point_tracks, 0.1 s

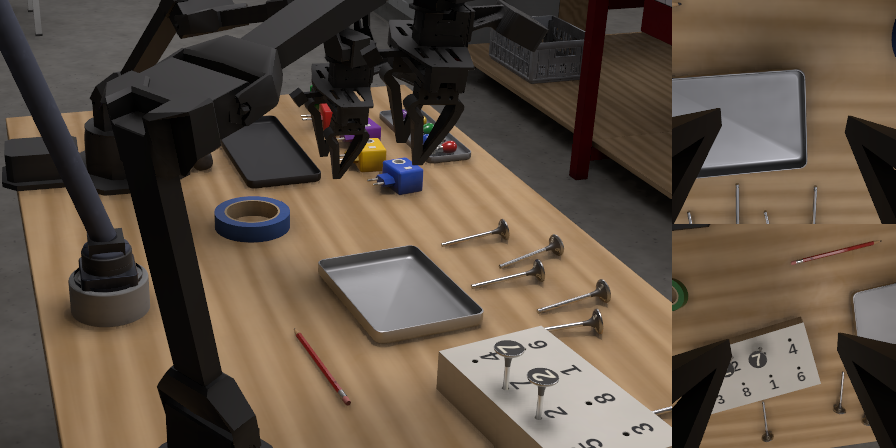R 77 -80 1101, -9 90 43, -21 -44 87, 56. L -3 -83 1433, -7 88 46, -25 -47 85, 66. Camera 705, 2 -91 -42
0: (427.8, 22.2, 1.050)
1: (423.8, 156.3, 1.068)
2: (402.6, 127.2, 1.135)
10: (339.1, 69.0, 1.377)
11: (324.1, 144.2, 1.469)
12: (341.0, 172.2, 1.397)

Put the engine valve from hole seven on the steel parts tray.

0: (456.1, 46.2, 1.054)
1: (437.6, 177.5, 1.075)
2: (421.8, 147.2, 1.138)
10: (333.5, 56.1, 1.401)
11: (319.1, 131.1, 1.493)
12: (335.5, 157.8, 1.420)
